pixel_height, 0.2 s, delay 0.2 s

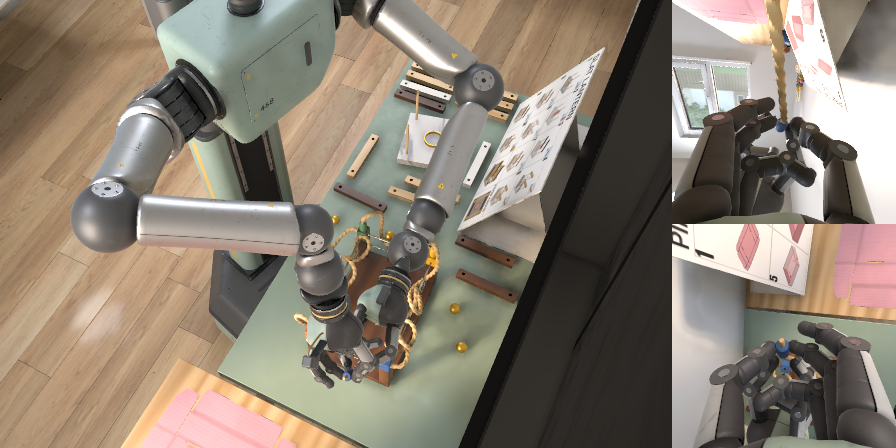R -52 1182 430, 13 92 -37, -93 25 28, 11, tips 0 -17 145, 23 24 147, 0 12 147, -23 -21 97. L -32 1206 457, -42 8 -90, 91 0 -42, 14, tips 0 16 145, 23 -19 147, 0 -16 147, -23 22 97. Base. Camera 1442, -5 85 52, 100 6 0

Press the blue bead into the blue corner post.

R346372261500500500489t500508497i500500499m500490496r500500501 L355365235500500500501t500501500i500500500m500500500r500500501 B500500500
